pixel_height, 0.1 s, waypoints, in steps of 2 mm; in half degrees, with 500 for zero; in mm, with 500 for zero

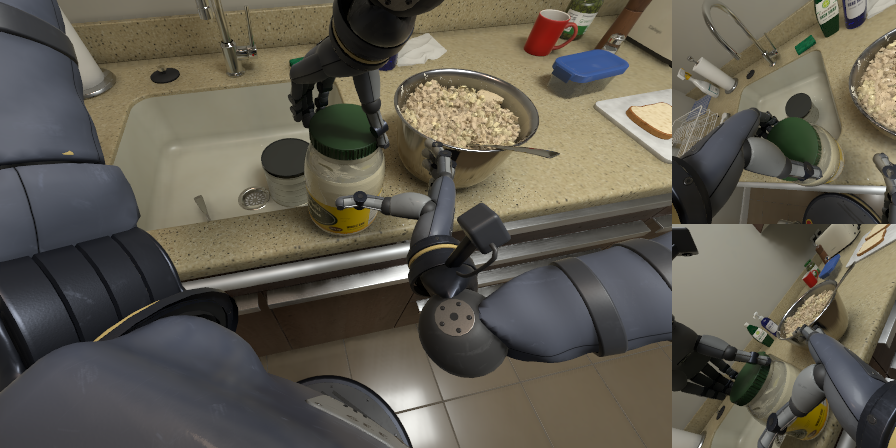R 62 281 287, -65 12 75, 76 5 65, 96, tips 15 -36 106, 21 130 107, 4 131 108, -12 130 105, -31 125 83. L 10 250 328, 4 100 -5, 55 -6 -83, 88, tips 44 -1 124, 14 -106 122, -4 -101 124, -15 -92 122, -28 -93 108. Camera 1346, 0 82 57, 100 0 0

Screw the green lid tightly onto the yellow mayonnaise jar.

R382167533t500500500i500500500m500500500r500500500l500499501 L344128548501501501507t499504499i500496497m500496500r500496500l500496498
